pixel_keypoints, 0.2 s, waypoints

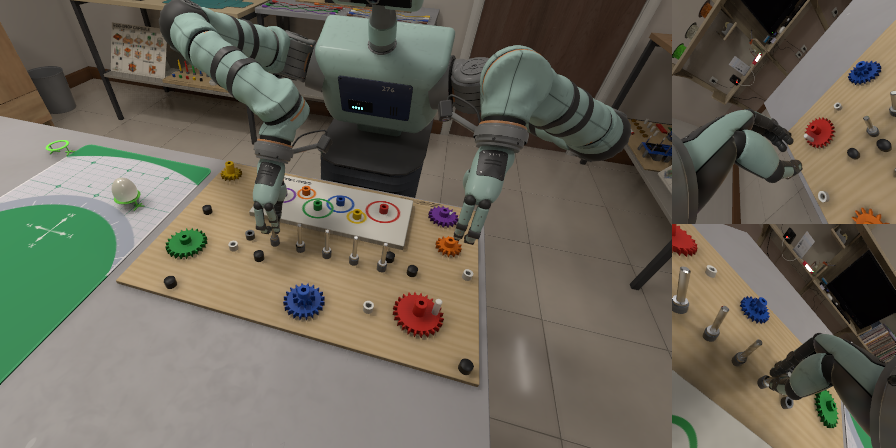R -111 3 630, -3 74 67, -29 64 -71, 1, tips 12 30 104, 20 43 106, 5 46 105. L 185 4 511, -3 74 67, 29 -64 71, 22, tips 13 -22 104, 20 -57 105, 5 -56 105. Base. Camera 482, 3 -74 -67

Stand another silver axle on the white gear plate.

R430416500439496497436505503t501503500i500502500m500500500 L653395500627488503626519497t500500500i500500500m500500500 B500500500
